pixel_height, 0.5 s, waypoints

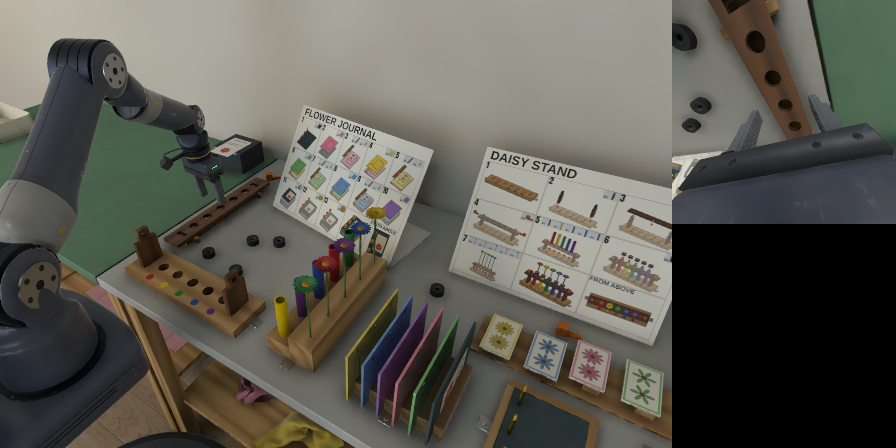R -355 656 1016, 9 100 1, -78 6 63, 70. Base. Camera 727, -1 60 80, 100 2 0

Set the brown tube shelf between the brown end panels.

R218198056499490510500
